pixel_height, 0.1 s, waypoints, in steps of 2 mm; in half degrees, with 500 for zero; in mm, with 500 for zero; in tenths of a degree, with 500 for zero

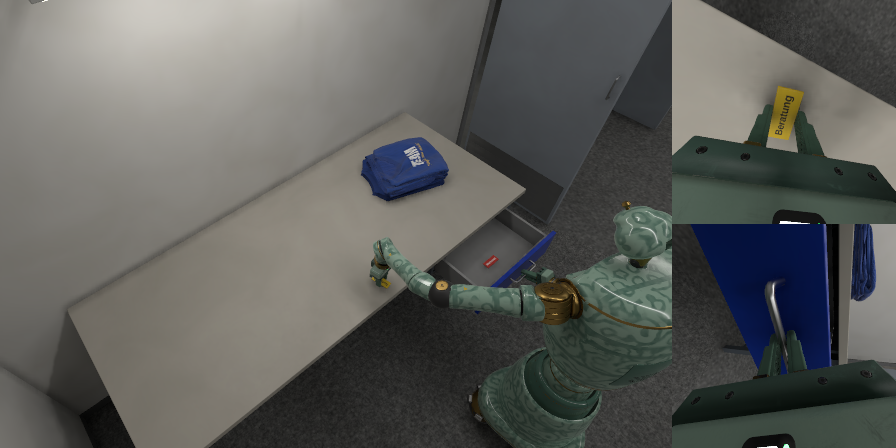R 768 1627 1036, -58 41 70, -27 -91 32, 10. L 143 1519 945, 0 100 -1, -61 -1 -79, 31. Base. Camera 2342, -2 77 63, 100 3 0

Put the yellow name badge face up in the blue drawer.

R524273358500500500490 L383275428500500500496 B500500500
